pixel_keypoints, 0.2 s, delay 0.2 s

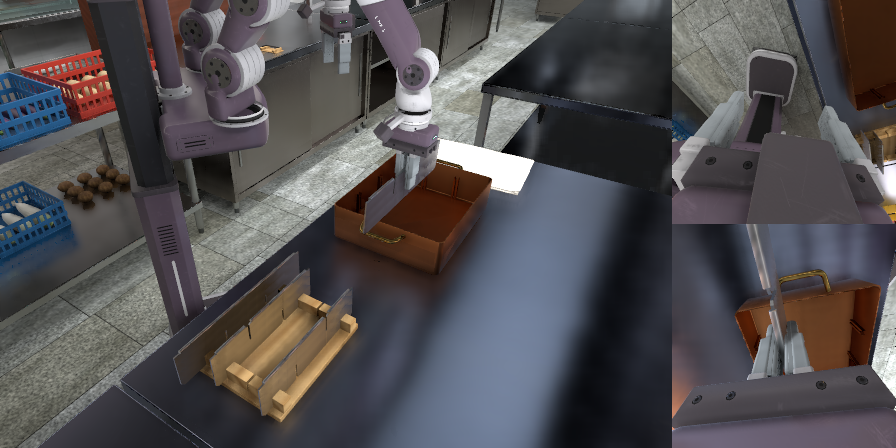R 142 -89 953, -1 83 56, -83 -32 45, 10. L -1 -413 1197, -1 82 58, 38 53 -76, 94. Base. Camera 685, 1 -82 -57

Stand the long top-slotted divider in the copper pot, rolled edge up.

R600327564597408563588405558 L499184500507268500491250500 B500500500
